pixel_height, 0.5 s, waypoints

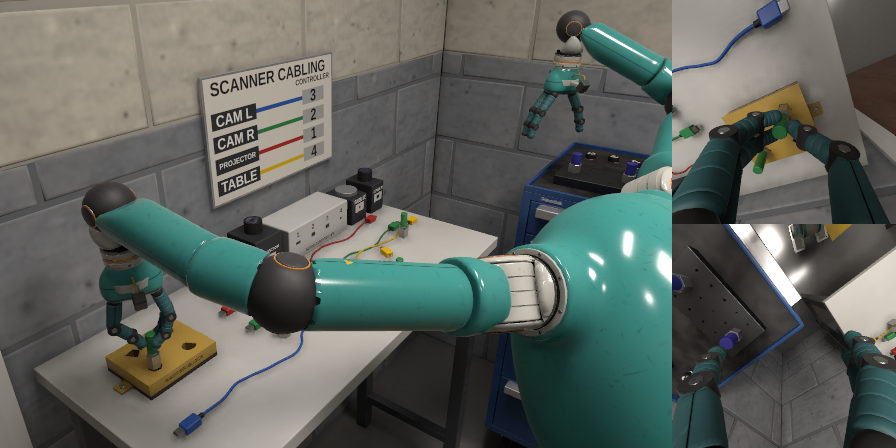R 534 368 1291, 0 100 0, -95 -1 -31, 126, tips 0 -75 146, 12 74 147, -12 74 147. L -301 542 698, 6 100 4, -90 7 -43, 5, tips 0 11 145, 12 -10 146, -12 -11 147. Base. Camera 634, 0 44 90, 100 0 0

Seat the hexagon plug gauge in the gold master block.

R553128266t500500500i500500500m500500500 L148339085500500500495t500490496i500506498m500509496
